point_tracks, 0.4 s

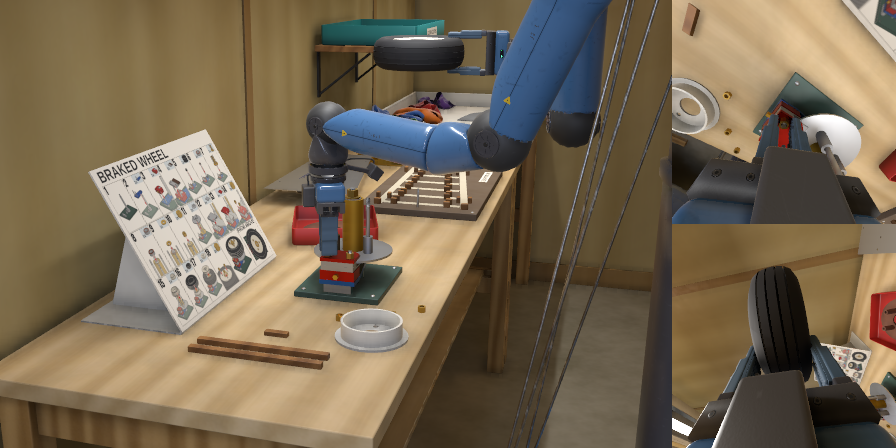R 264 -386 1904, -99 -4 16, 1 96 28, 68. L -14 40 1524, 0 96 28, -13 -27 95, 18. Camera 556, -1 -96 -28
0: (506.3, 52.0, 1.885)
1: (452.7, 31.8, 1.892)
2: (451.5, 71.4, 1.916)
10: (327.1, 180.5, 1.490)
11: (326.1, 242.2, 1.542)
12: (328.7, 248.5, 1.506)

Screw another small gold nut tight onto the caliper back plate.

0: (506.6, 52.2, 1.884)
1: (453.4, 32.8, 1.891)
2: (451.5, 67.9, 1.913)
10: (326.8, 180.2, 1.491)
11: (318.5, 243.5, 1.534)
12: (336.1, 246.8, 1.514)
